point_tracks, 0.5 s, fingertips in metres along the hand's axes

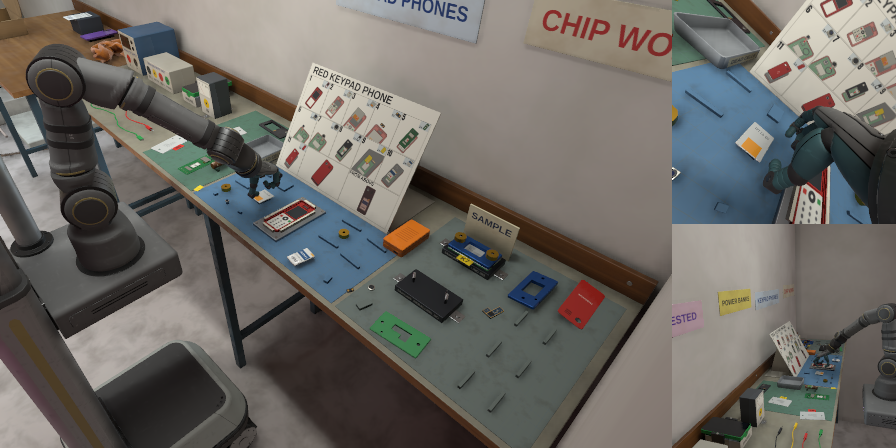R -178 -79 1151, -8 73 68, 73 -42 54, 23, tips 13 15 92, 14 64 92, 5 37 62. Base. Camera 704, 1 -78 -63
0: (263.1, 151.8, 1.069)
1: (257.2, 194.8, 1.139)
2: (271.2, 188.2, 1.162)
3 thumb: (0.013, 0.015, 0.092)
4 index: (0.014, 0.064, 0.092)
5 middle: (0.005, 0.037, 0.062)
base: (0.000, 0.000, 0.000)

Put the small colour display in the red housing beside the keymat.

0: (262.0, 151.7, 1.086)
1: (255.1, 194.5, 1.155)
2: (271.6, 186.8, 1.182)
3 thumb: (0.012, 0.009, 0.091)
4 index: (0.013, 0.070, 0.092)
5 middle: (0.005, 0.037, 0.063)
